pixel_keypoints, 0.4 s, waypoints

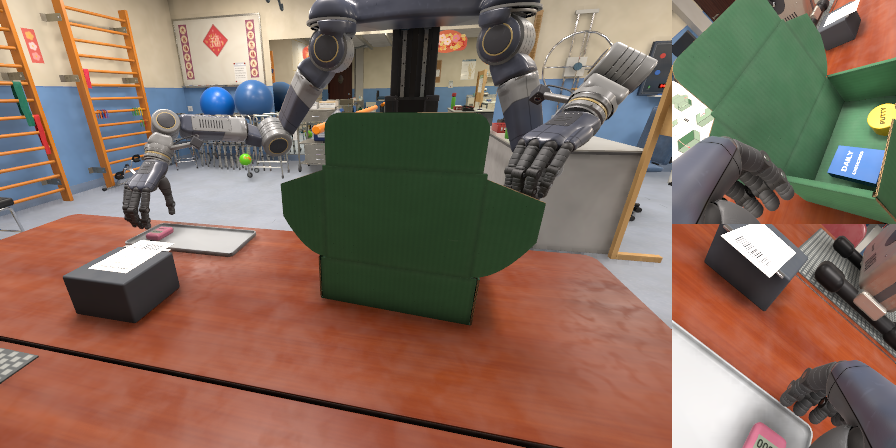R -444 -19 806, 2 92 38, -20 38 -91, 80, tips 15 -1 124, 21 94 125, 4 94 125, -13 94 122, -28 95 107. L 315 -51 533, -14 94 30, 88 -2 47, 42, tips 15 -18 125, 21 -75 125, 3 -75 125, -13 -76 122, -28 -78 110. Base. Camera 1052, -2 -93 -38

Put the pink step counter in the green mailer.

R313428507336488500310508515t500506500i500494500m500494500r500495500l500489502 L712340500699454502675452498t500500499i500500500m500500500r500500500l500500500 B500500500
